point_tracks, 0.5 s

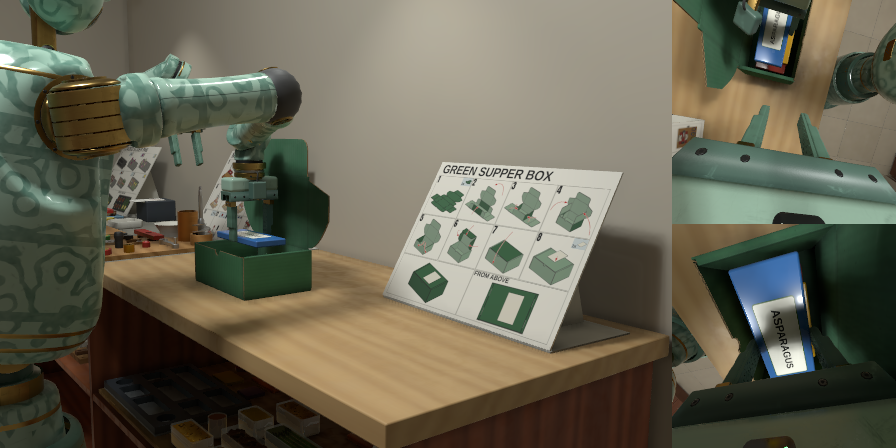R -181 22 1468, 0 99 13, 82 -8 57, 69. L -334 -145 1575, 20 97 -15, -81 8 -58, 40. Base. Camera 327, 0 -99 -13
0: (248.6, 176.4, 1.452)
1: (230.4, 235.0, 1.443)
2: (267.8, 231.4, 1.493)
10: (178.7, 109.3, 1.593)
11: (175.0, 159.5, 1.558)
12: (199.9, 158.8, 1.592)
base: (0.000, 0.000, 0.000)

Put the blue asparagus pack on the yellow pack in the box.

0: (249.2, 202.6, 1.459)
1: (231.7, 261.0, 1.450)
2: (267.9, 256.6, 1.499)
10: (207.6, 95.4, 1.629)
11: (210.1, 137.0, 1.566)
12: (234.1, 136.9, 1.601)
